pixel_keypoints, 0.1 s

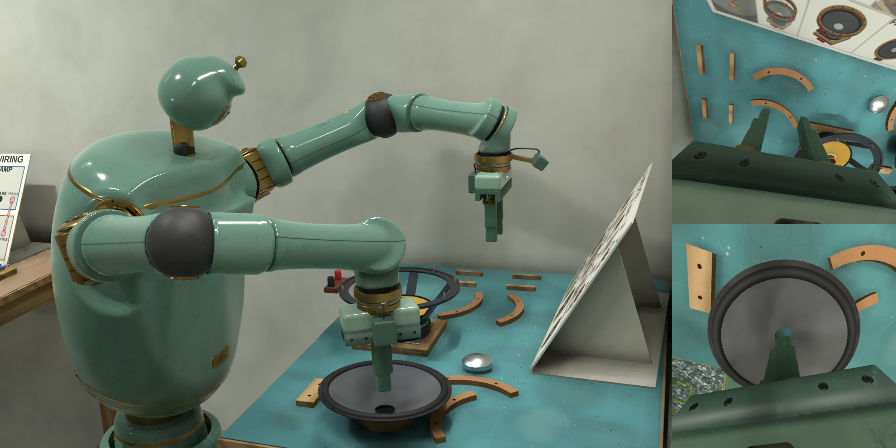R 70 235 1222, 7 96 26, 99 -10 12, 0. L 301 14 1562, 6 96 27, -38 27 -89, 40. Base. Camera 616, -7 -96 -27

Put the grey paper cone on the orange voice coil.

R541649505539760505552758505 L655418500 B500500500
